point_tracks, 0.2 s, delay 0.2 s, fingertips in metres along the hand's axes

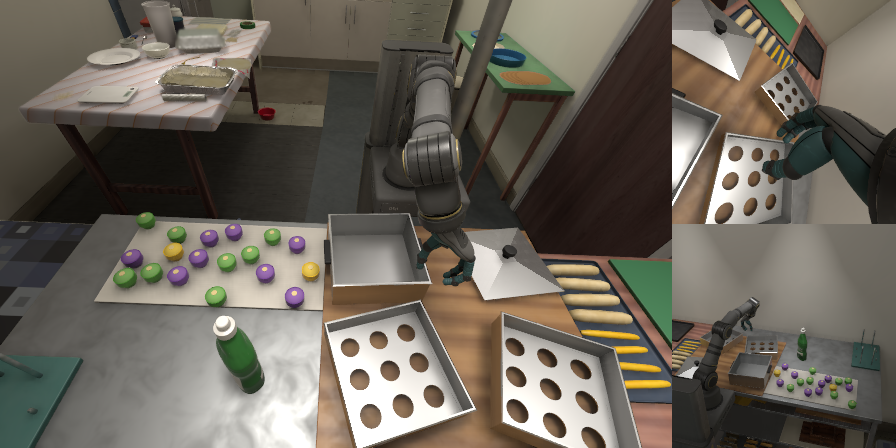R 172 81 534, -28 68 67, 90 43 -5, 38, tips 13 14 105, 20 64 105, 5 65 105. Base. Camera 1554, 4 -68 -73
0: (474.6, 222.5, 0.453)
1: (418.6, 262.4, 0.535)
2: (449.2, 276.9, 0.532)
3 thumb: (0.013, 0.014, 0.105)
4 index: (0.020, 0.064, 0.105)
5 middle: (0.005, 0.065, 0.105)
base: (0.000, 0.000, 0.000)

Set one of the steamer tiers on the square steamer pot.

0: (487.1, 265.4, 0.482)
1: (432.8, 307.3, 0.545)
2: (461.0, 312.8, 0.558)
4 index: (0.020, 0.064, 0.106)
5 middle: (0.005, 0.064, 0.105)
